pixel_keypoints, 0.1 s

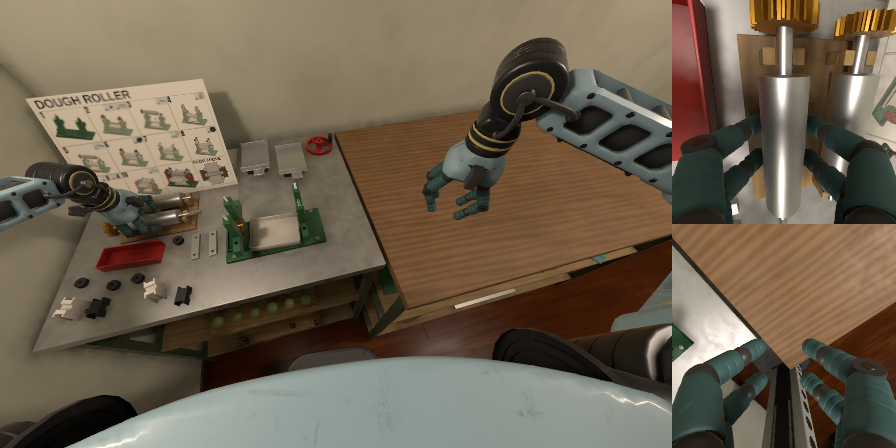R 219 -41 440, 0 55 83, 92 32 -21, 32, tips 19 -24 131, 19 24 131, -19 24 131, -19 -25 131. L -523 -9 628, -6 32 94, -24 -92 30, 32, tips 19 24 129, 19 -25 131, -19 -24 131, -19 24 131. Base. Head -8 56. Camera 557, 0 -55 -83

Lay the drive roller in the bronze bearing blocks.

R643393498598462497622473500t500499500i500500500m500501500r500499499 L266449428308471438307491444t500469485i500547470m500547470r500454470
